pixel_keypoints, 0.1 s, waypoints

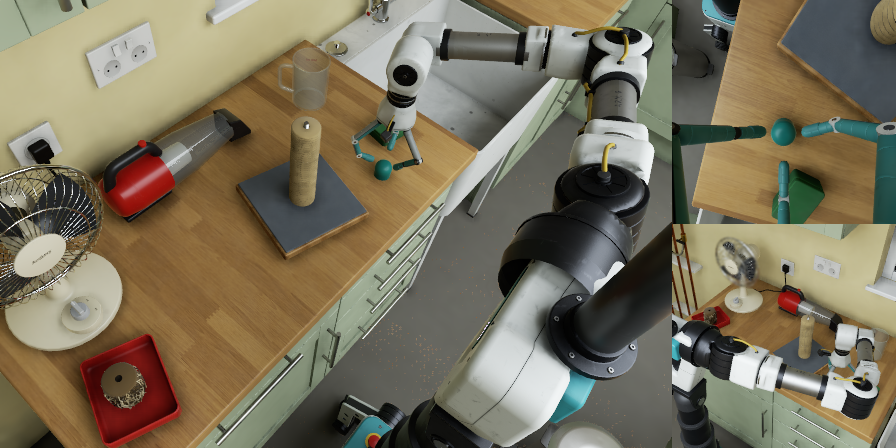R 113 -143 1259, -9 55 83, -63 -67 38, 54, tips 0 -33 175, 29 17 175, -29 17 176. Camera 995, 9 -55 -83

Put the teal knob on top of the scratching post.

R554368521557436519534404520t500500500i500500500m500500500
